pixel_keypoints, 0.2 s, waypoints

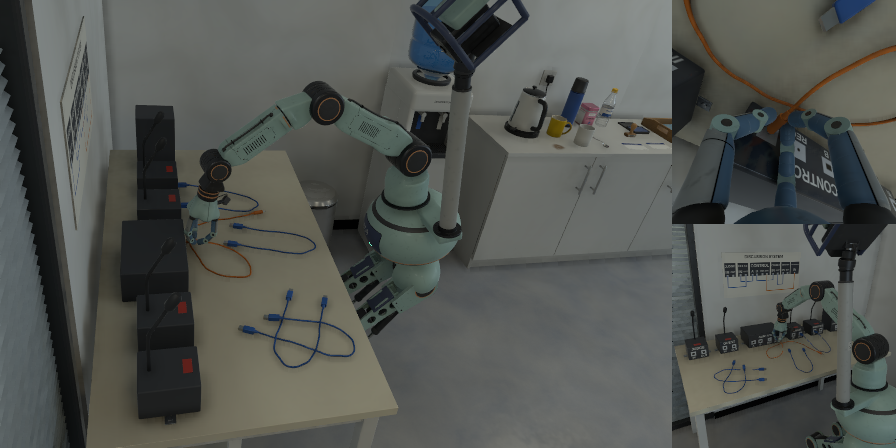R -417 44 1714, -33 82 47, 40 57 -71, 13, tips 0 -19 147, 10 8 144, -7 9 144. Base. Camera 1821, 14 -83 -54

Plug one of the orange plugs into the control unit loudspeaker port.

R371471502359514503362528497t500498500i509503502m487503502 B500500500
